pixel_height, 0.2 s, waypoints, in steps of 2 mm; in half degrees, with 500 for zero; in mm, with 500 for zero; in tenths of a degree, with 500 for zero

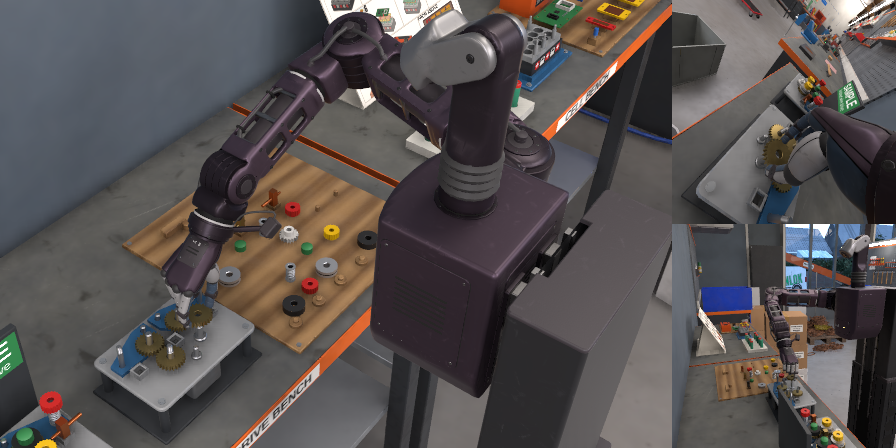R -166 984 908, 0 100 0, -56 0 -83, 21, tips 13 16 105, 13 63 105, 5 38 53, -8 36 47, -18 35 43. Base. Camera 1990, 2 67 75, 100 -3 0

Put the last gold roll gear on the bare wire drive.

R197311503500500500485t501513498i501488498m500500500r500500500l500500500 B500500500
